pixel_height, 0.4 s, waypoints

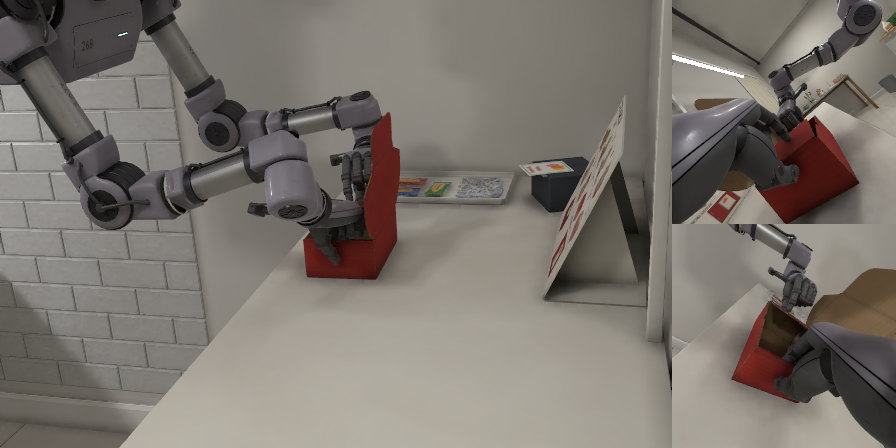R -41 543 1366, 12 97 23, 44 -26 86, 0, tips 15 39 124, 21 53 125, 5 44 63, -12 43 55, -28 40 51. L -1 508 1534, -5 71 -70, 19 69 70, 20, tips 15 -22 124, 23 -72 126, 5 -43 74, -11 -41 66, -27 -38 59. Base. Camera 588, -3 34 94, 100 8 0

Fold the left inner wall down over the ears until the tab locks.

R335257038500500501500t503518493i498478489m500500500r500500500l500500501 L354204075510502499499t500501501i499505500m500500500r500500500l500500500
